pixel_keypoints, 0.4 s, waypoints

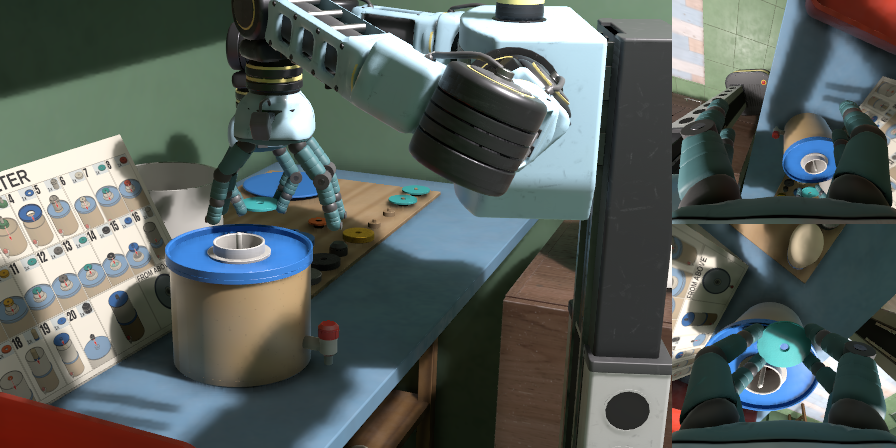R -109 -32 1494, 0 95 32, 98 -6 17, 40, tips 19 -28 131, 19 28 131, -19 28 131, -19 -28 131. L -65 -14 1143, 0 95 31, -99 -5 12, 112, tips 18 66 131, 19 -66 131, -19 -66 131, -19 66 131. Base. Camera 640, 1 -95 -31

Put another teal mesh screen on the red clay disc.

R401345441387476442420474441t500508498i500487497m500488497r500511497 L438317500i500500500m500500500r500500500 B500500500
